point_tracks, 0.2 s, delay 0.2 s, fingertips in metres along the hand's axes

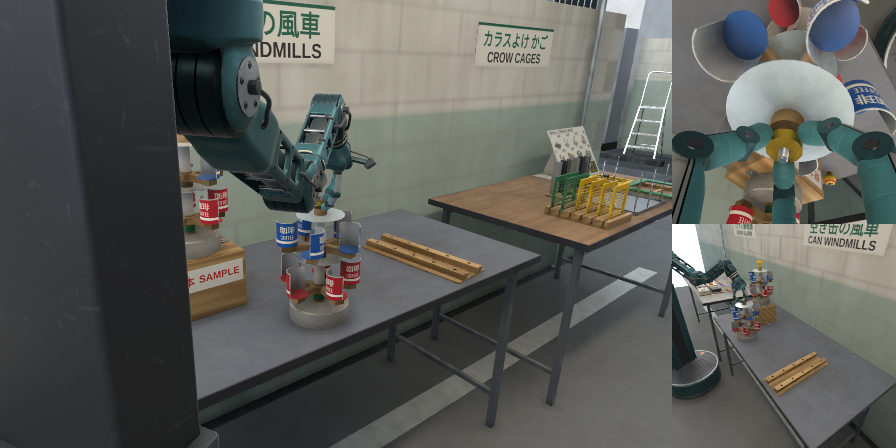R -36 -57 1199, -23 88 42, -50 26 -82, 24, tips 0 -19 151, 19 11 152, -18 10 152. Base. Camera 643, 2 -95 -32
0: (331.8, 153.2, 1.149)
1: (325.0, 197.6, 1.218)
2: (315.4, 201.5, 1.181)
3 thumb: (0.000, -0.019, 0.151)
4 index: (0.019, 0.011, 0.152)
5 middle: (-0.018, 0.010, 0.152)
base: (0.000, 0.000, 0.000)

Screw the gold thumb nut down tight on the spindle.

0: (325.0, 154.1, 1.137)
1: (325.5, 199.2, 1.204)
2: (314.1, 200.0, 1.194)
3 thumb: (0.000, -0.008, 0.146)
4 index: (0.001, 0.001, 0.143)
5 middle: (-0.001, 0.000, 0.142)
